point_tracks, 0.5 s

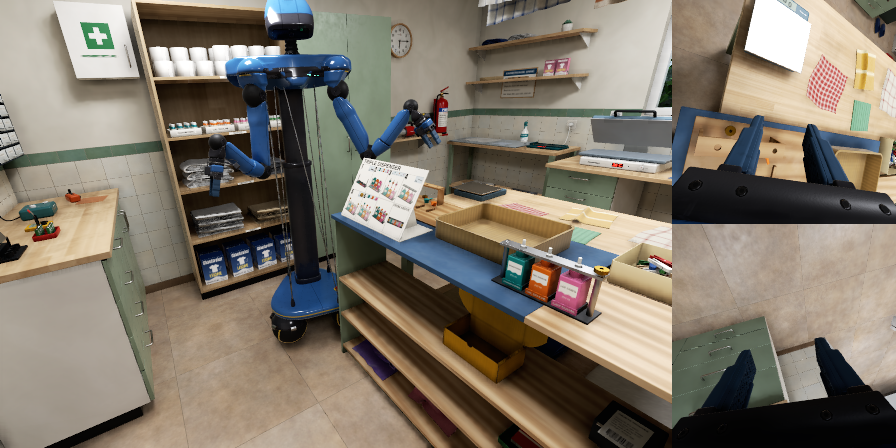R -539 -135 1452, -10 99 8, 49 12 -87, 69. L 512 -420 1710, 59 79 17, 47 -16 -87, 46. Base. Camera 555, -5 -93 -36
0: (215.1, 165.3, 1.443)
1: (211.7, 192.2, 1.491)
2: (215.0, 193.0, 1.414)
10: (420.8, 123.0, 1.689)
11: (438.0, 140.0, 1.681)
12: (428.8, 144.7, 1.738)
base: (0.000, 0.000, 0.000)

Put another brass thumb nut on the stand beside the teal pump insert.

0: (215.0, 165.4, 1.442)
1: (211.6, 192.3, 1.490)
2: (214.9, 193.1, 1.414)
10: (430.1, 140.9, 1.714)
11: (442.5, 161.3, 1.708)
12: (432.5, 163.9, 1.763)
